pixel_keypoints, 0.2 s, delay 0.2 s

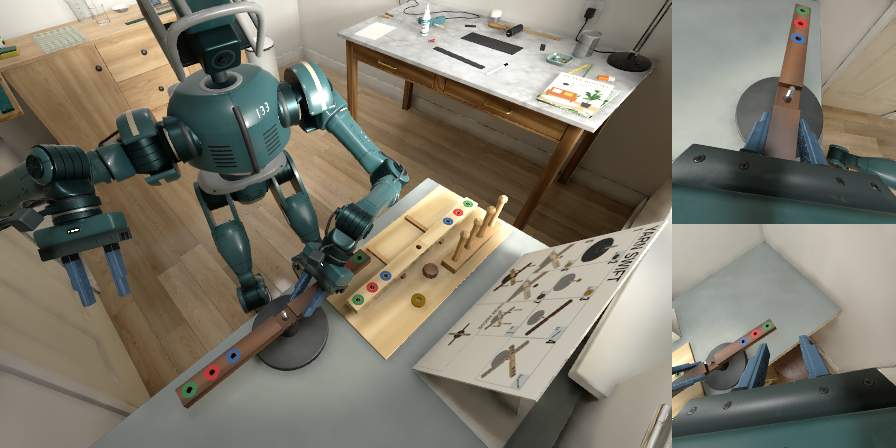R -370 110 534, 25 96 12, -95 27 -16, 43. L -72 167 699, -52 82 24, -65 -56 51, 36. Base. Camera 716, -5 -64 -77

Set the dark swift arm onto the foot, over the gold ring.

R245494500 L494551507463614494468623519
